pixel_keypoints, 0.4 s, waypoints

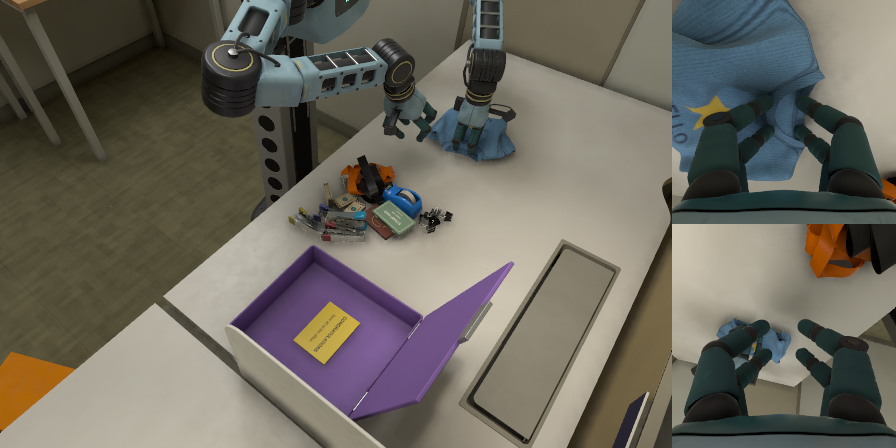R 172 -215 1079, 32 38 87, -88 -23 42, 28, tips 19 -22 131, 19 22 131, -19 22 131, -19 -22 131. L 328 -203 1205, 0 64 77, -45 69 -57, 22, tips 19 19 131, 19 -19 131, -19 -19 131, -19 19 131. Base. Camera 1563, 0 -64 -77

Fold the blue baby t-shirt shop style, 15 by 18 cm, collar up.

R565308500587360499564355501t500500500i500500500m500500500r500500500 L638320500625387498630371502t500500500m500500500r500500500 B500500500
